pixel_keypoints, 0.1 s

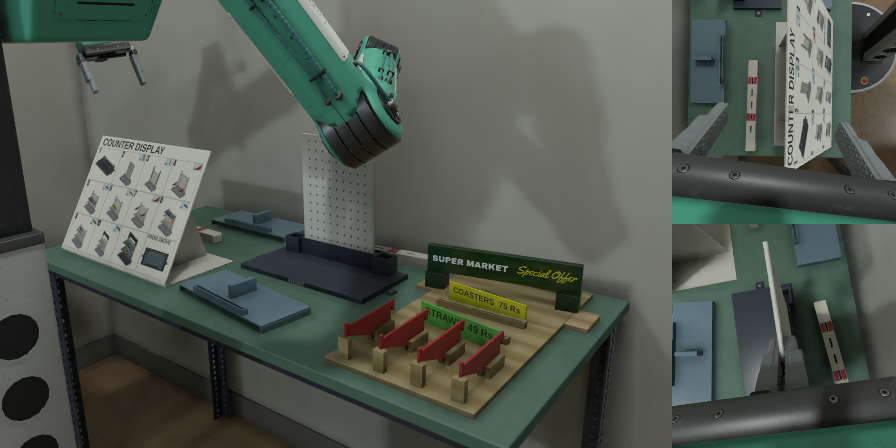R 1 -166 1309, -38 74 55, 63 -24 74, 4. L -521 -337 1476, 38 92 0, -73 30 -62, 110. Base. Camera 478, -2 -96 -29

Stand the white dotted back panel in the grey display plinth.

R522314501497386503502385499 L264221500
